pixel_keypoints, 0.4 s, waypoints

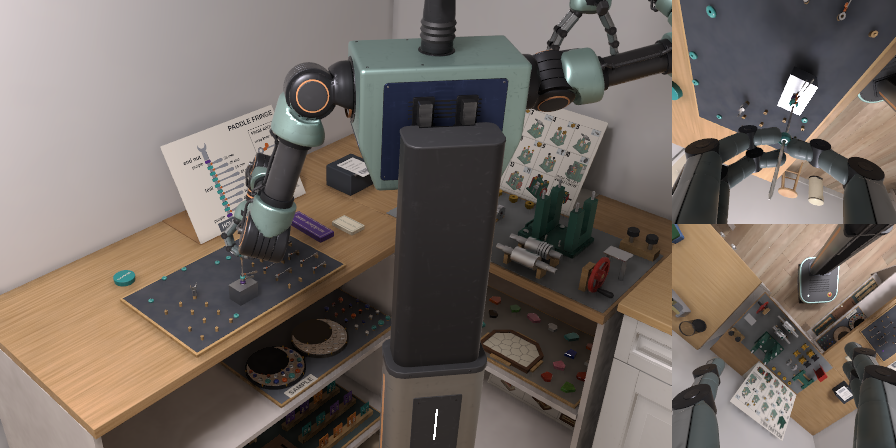R 553 -389 1772, 0 85 52, -99 6 -10, 126, tips 0 -75 146, 12 74 147, -12 74 147. L -241 82 1975, -31 91 26, 89 38 -25, 2, tips 0 11 129, 12 -11 131, -12 -5 129. Base. Camera 2066, 0 -85 -52

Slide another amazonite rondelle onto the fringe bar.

R753161500 L421506514407572512402568511t500498499i500505498m500500500 B500500500
